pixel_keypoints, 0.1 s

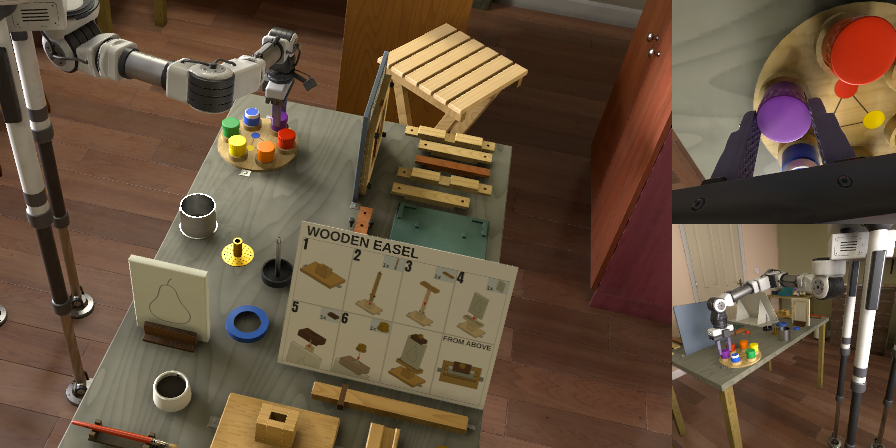R -148 -283 2235, -7 71 70, -23 67 -70, 43. Base. Camera 1452, 8 -70 -71

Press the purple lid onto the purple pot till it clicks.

R444282500447325503438351498 B500500500
